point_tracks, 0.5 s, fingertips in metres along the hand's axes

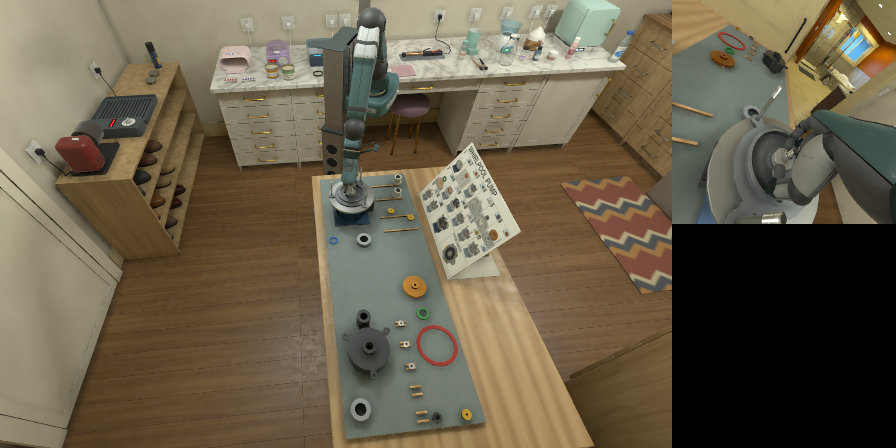R 60 -118 1268, 9 64 76, -34 74 -59, 14, tips 17 26 107, 18 67 108, 6 45 63. Base. Camera 1921, 0 -63 -78
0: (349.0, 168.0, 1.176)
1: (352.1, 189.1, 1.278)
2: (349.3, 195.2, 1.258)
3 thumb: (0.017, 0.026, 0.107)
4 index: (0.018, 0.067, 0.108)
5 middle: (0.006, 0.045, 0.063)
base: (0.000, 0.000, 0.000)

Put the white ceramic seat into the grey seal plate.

0: (349.1, 168.1, 1.177)
1: (352.6, 188.4, 1.281)
2: (349.0, 196.2, 1.256)
3 thumb: (0.016, 0.020, 0.107)
4 index: (0.016, 0.074, 0.108)
5 middle: (0.006, 0.043, 0.068)
